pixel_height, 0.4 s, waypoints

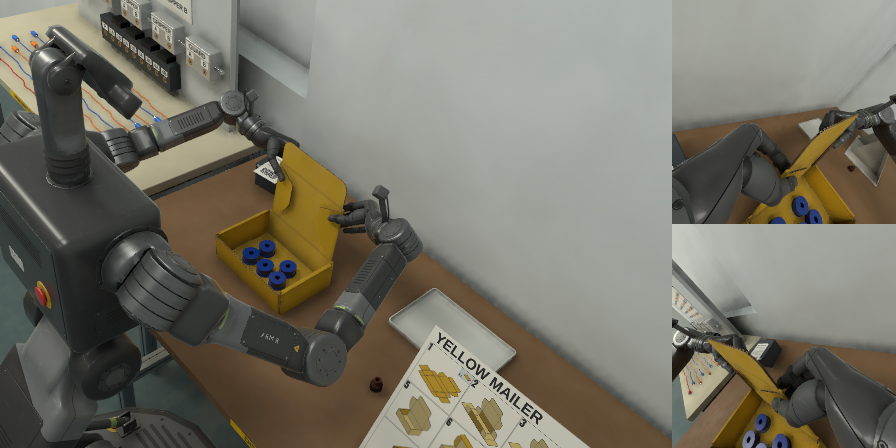R 120 979 1152, -82 46 35, 44 11 89, 2, tips 15 32 124, 22 50 125, 2 47 125, -13 47 122, -28 49 109. L 7 979 1278, 26 46 -85, -93 -11 -34, 3, tips 16 -28 124, 18 -46 124, 7 -46 125, -13 -47 122, -27 -49 109. Base. Camera 1171, 8 66 75, 99 -12 0

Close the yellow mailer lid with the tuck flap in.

R335216187500501500499t500527489i498486494m502491495l500500500 L288177187501501499497t500473490i500516492m498507496r500500500l500500500
